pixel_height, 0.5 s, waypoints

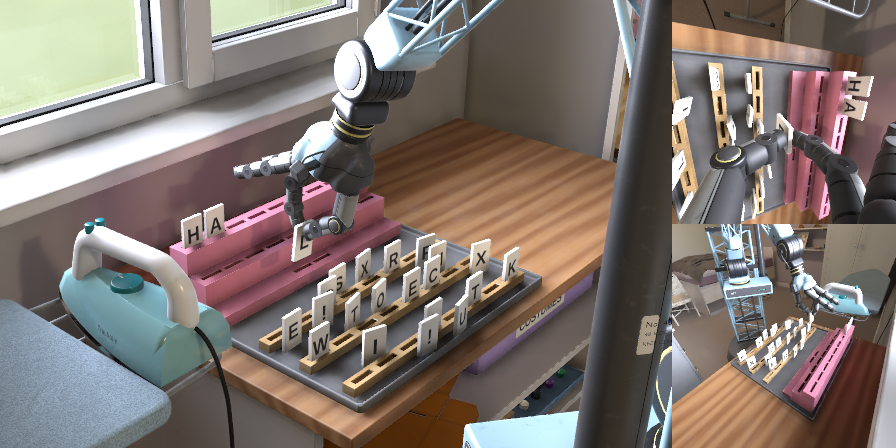R -29 648 1317, -31 93 21, -70 -38 61, 1, tips 0 -8 175, 30 127 155, 0 17 179, -30 127 155. Camera 823, 1 44 90, 100 -2 0

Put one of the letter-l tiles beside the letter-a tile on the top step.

R259190185506500512499t500512494i500501499m500486495r500501499
